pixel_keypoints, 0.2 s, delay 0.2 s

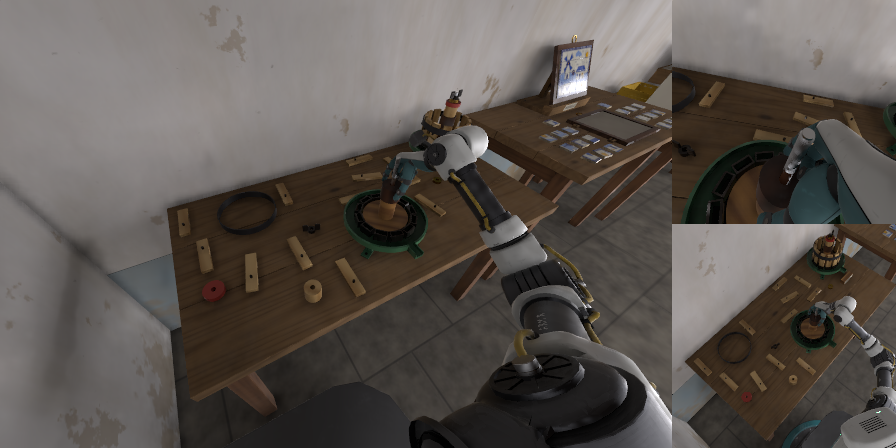R 154 -105 718, -40 70 59, -23 -70 68, 49, tips 15 3 124, 15 89 126, 6 44 68, -10 41 60, -22 40 54. Base. Head -26 43. Camera 631, 2 -69 -72

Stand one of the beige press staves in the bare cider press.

R583374474562441481554422474t500500500i500500500m500499505r500501504l501500505 B500500500 E500500
